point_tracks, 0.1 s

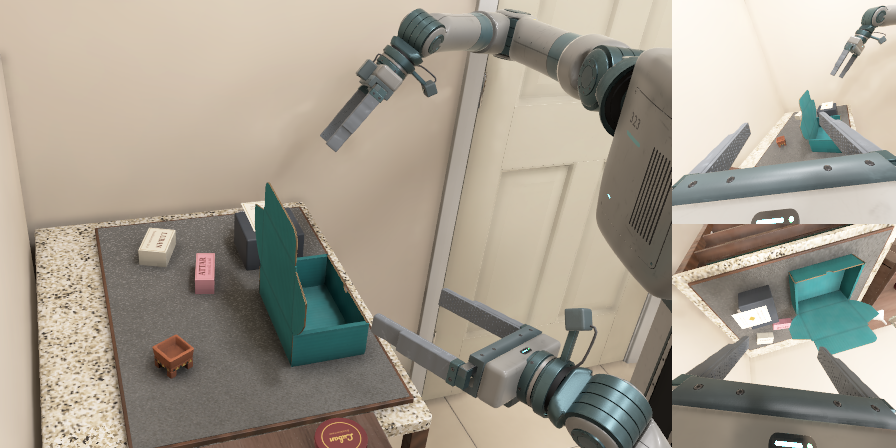R -9 -161 1433, -65 75 10, 10 22 -97, 128. L 103 112 954, -71 -36 60, 68 -16 71, 128. Base. Camera 901, 8 -85 -52
0: (371.9, 89.2, 1.420)
1: (327.0, 133.9, 1.505)
2: (334.1, 142.4, 1.361)
10: (496.3, 355.4, 0.882)
11: (450.0, 298.1, 1.007)
12: (378.7, 326.6, 0.901)
base: (0.000, 0.000, 0.000)

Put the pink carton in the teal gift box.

0: (365.3, 93.6, 1.416)
1: (317.6, 136.8, 1.496)
2: (323.3, 142.0, 1.351)
10: (496.5, 355.7, 0.882)
11: (450.1, 298.2, 1.007)
12: (378.9, 326.8, 0.901)
